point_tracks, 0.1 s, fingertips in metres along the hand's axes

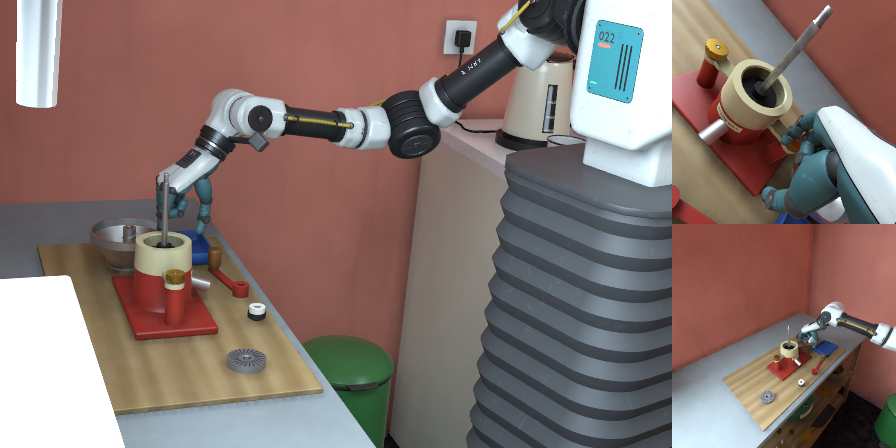R -260 10 1729, -9 94 33, -78 14 -61, 34, tips 15 14 124, 18 83 125, 6 44 74, -10 41 65, -21 39 59. Base. Camera 714, 8 -94 -33
0: (184.7, 161.0, 1.690)
1: (195.6, 226.6, 1.746)
2: (167.6, 231.2, 1.712)
3 thumb: (0.015, 0.014, 0.124)
4 index: (0.018, 0.083, 0.125)
5 middle: (0.006, 0.044, 0.074)
6 ring: (-0.010, 0.041, 0.065)
7 little: (-0.021, 0.039, 0.059)
base: (0.000, 0.000, 0.000)

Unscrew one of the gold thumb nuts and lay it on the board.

0: (173.1, 156.1, 1.709)
1: (184.1, 221.2, 1.765)
2: (157.3, 225.2, 1.734)
4 index: (0.015, 0.077, 0.125)
6 ring: (-0.010, 0.041, 0.066)
base: (0.000, 0.000, -0.001)
